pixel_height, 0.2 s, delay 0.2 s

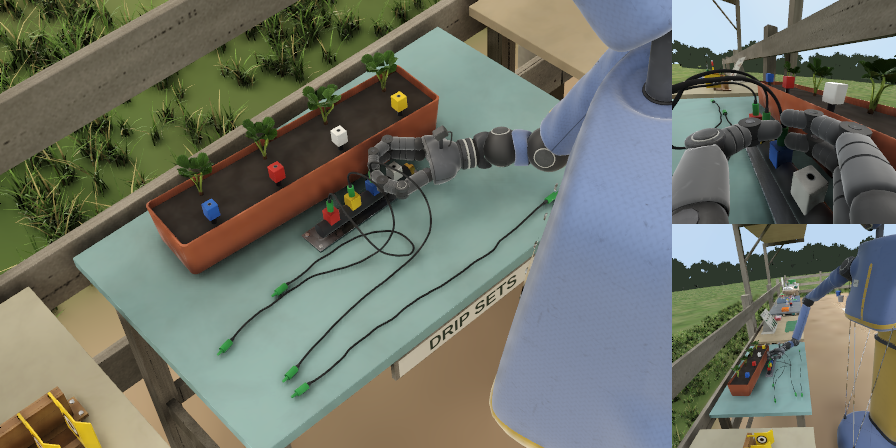R -89 1542 1549, -99 0 -17, -17 -2 99, 0, tips 0 -14 158, 15 5 161, -15 12 160. Base. Camera 1622, -7 73 67, 99 10 0

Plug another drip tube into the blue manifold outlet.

R370171079500500500524t500489501i500518499m500512499 B500500500
